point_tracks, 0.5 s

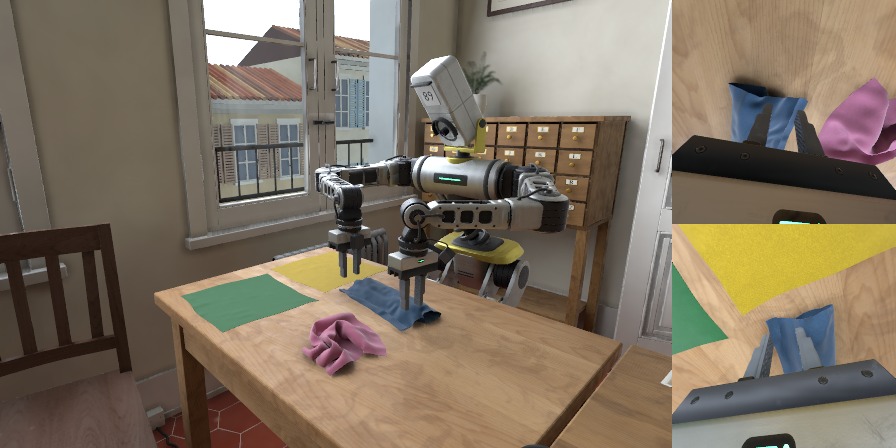R 39 131 1167, 1 97 25, 84 -14 53, 32. L 175 180 965, 1 97 24, -84 14 -53, 32. Base. Camera 1210, -1 -97 -24
0: (348.8, 228.6, 1.137)
1: (341.2, 272.0, 1.153)
2: (356.6, 268.2, 1.180)
10: (412.6, 251.4, 0.936)
11: (402.2, 303.7, 0.951)
12: (418.9, 298.4, 0.979)
base: (0.000, 0.000, 0.000)

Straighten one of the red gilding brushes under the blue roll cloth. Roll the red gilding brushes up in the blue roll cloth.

0: (355.0, 231.7, 1.151)
1: (347.4, 274.5, 1.167)
2: (362.4, 270.7, 1.195)
10: (420.0, 253.4, 0.954)
11: (409.6, 304.7, 0.969)
12: (425.8, 299.5, 0.996)
